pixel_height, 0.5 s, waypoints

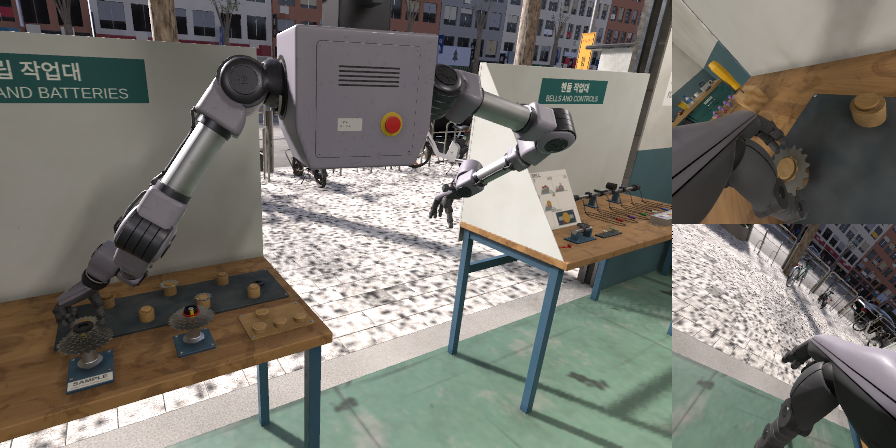R 398 464 1411, 0 100 0, -32 0 95, 96, tips 15 -12 123, 26 105 124, 5 106 125, -16 106 122, -40 102 103. L -667 629 960, -1 100 0, 100 1 1, 76, tips 15 -1 124, 25 -92 126, 5 -92 125, -11 -40 66, -27 -38 59. Base. Camera 666, 1 33 94, 100 -3 0

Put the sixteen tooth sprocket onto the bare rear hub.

R441219202 L083320037500500500488t500494500i499506500m500506500r500500500l500500500 B500500500
